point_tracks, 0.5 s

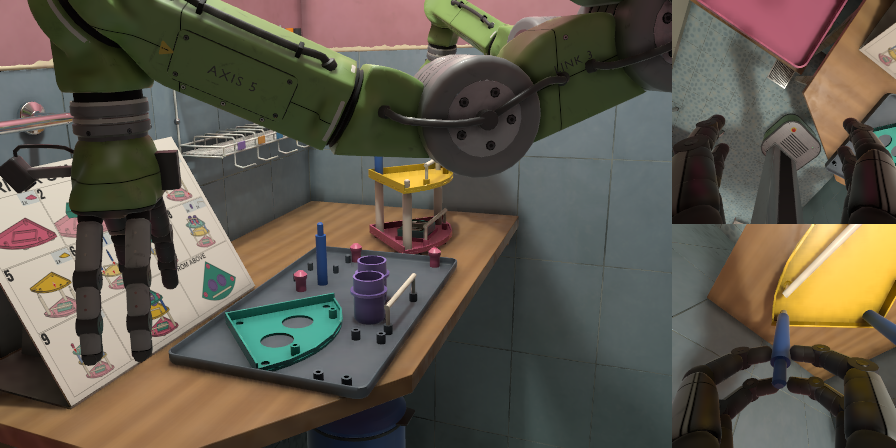R 212 -215 1407, -3 85 53, -93 17 -32, 15, tips 18 -18 131, 18 13 131, -18 10 130, -18 -13 130. L -174 72 557, 3 96 27, -10 -27 96, 126, tips 18 74 147, 18 -74 147, -18 -74 147, -18 74 147. Base. Camera 409, -4 -96 -27
0: (438.2, 71.8, 1.343)
1: (438.8, 124.0, 1.413)
2: (424.8, 125.9, 1.401)
3: (0.018, -0.018, 0.131)
4: (0.018, 0.013, 0.131)
5: (-0.018, 0.010, 0.130)
6: (-0.018, -0.013, 0.130)
10: (117.2, 169.9, 0.524)
11: (149.6, 276.8, 0.627)
12: (115.6, 343.5, 0.487)
13: (0.018, 0.074, 0.147)
14: (0.018, -0.074, 0.147)
15: (-0.018, -0.074, 0.147)
16: (-0.018, 0.074, 0.147)
base: (0.000, 0.000, 0.000)

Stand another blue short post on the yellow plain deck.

0: (438.0, 81.1, 1.348)
1: (435.6, 133.1, 1.415)
2: (427.6, 134.3, 1.409)
3: (0.018, -0.015, 0.130)
4: (0.018, 0.010, 0.130)
5: (-0.018, 0.009, 0.130)
6: (-0.018, -0.012, 0.130)
10: (117.4, 169.9, 0.524)
11: (149.9, 276.7, 0.627)
12: (116.0, 343.5, 0.487)
